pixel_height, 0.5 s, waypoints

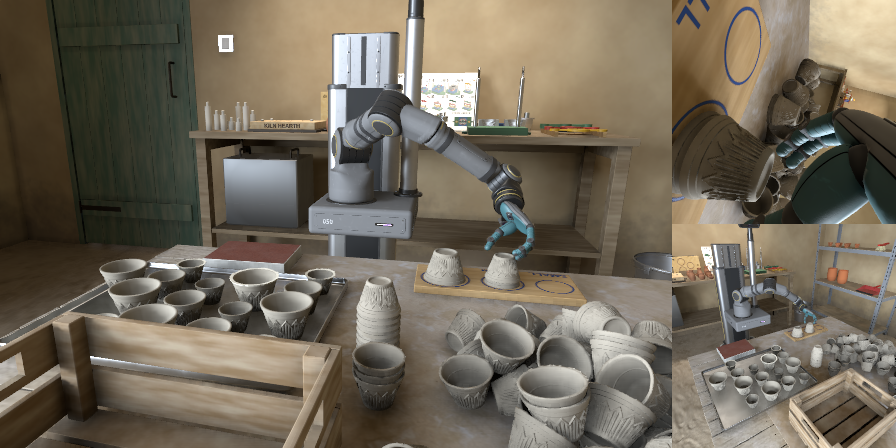R 350 293 918, -63 59 -50, 60 -3 -80, 56, tips 11 3 104, 18 73 105, 4 71 106. Base. Camera 379, 0 25 97, 100 0 0

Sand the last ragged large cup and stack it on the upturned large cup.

R452209174519561445524t501489500i500513500m500516500 B500500500
